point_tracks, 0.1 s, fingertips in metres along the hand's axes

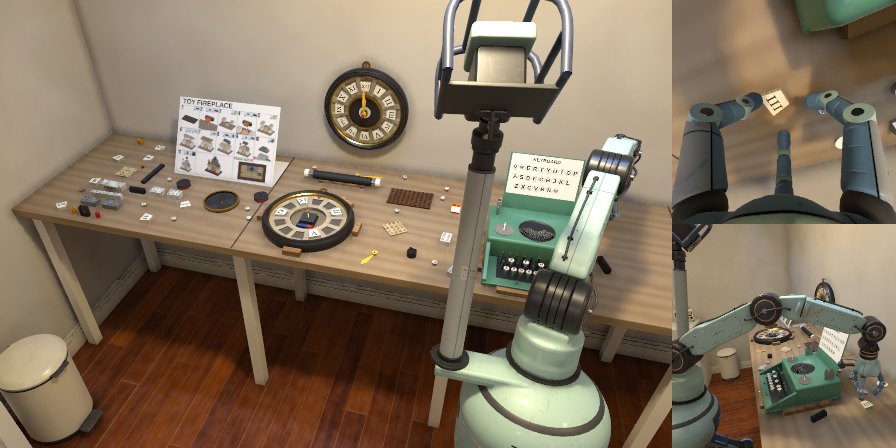R 857 -28 1705, -3 79 61, -40 -57 72, 56, tips 0 -36 147, 31 18 146, -31 18 146. Base. Camera 1858, -2 -80 -60
0: (607.9, 184.1, 1.632)
1: (603.9, 221.2, 1.678)
2: (586.4, 208.3, 1.733)
3 thumb: (0.000, -0.036, 0.147)
4 index: (0.031, 0.018, 0.146)
5 middle: (-0.031, 0.018, 0.146)
base: (0.000, 0.000, 0.000)

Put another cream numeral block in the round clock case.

0: (607.5, 185.2, 1.634)
1: (603.2, 221.9, 1.681)
2: (586.4, 209.5, 1.734)
3 thumb: (0.000, -0.034, 0.147)
4 index: (0.028, 0.017, 0.146)
5 middle: (-0.028, 0.016, 0.146)
